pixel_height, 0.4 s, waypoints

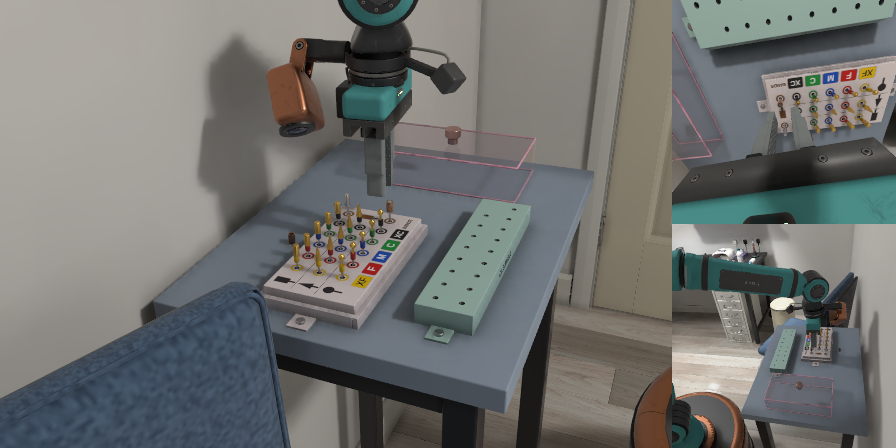R 35 364 789, 0 100 0, -34 0 -94, 20. Camera 442, -2 47 88, 100 5 0

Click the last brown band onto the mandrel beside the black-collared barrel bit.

R298180081499440500502
